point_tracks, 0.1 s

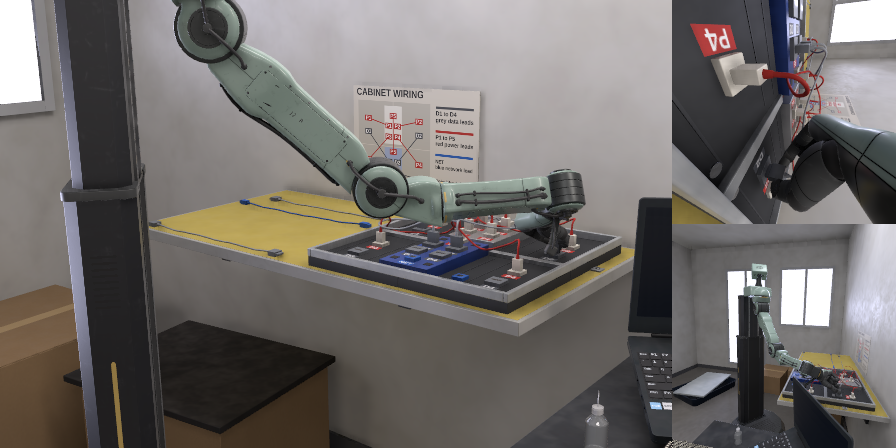R 466 34 1760, 60 43 68, -67 -19 72, 9, tips 19 36 148, 21 74 150, 8 54 76, -13 52 68. Base. Camera 531, -2 -97 -24
0: (528.7, 214.4, 1.679)
1: (559.1, 240.5, 1.750)
2: (547.5, 237.7, 1.771)
3: (0.019, 0.036, 0.148)
4: (0.021, 0.074, 0.150)
5: (0.008, 0.054, 0.076)
6: (-0.013, 0.052, 0.068)
base: (0.000, 0.000, 0.000)

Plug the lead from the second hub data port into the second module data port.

0: (528.8, 213.6, 1.679)
1: (557.3, 239.5, 1.753)
2: (549.3, 237.5, 1.767)
3: (0.022, 0.052, 0.144)
4: (0.024, 0.059, 0.145)
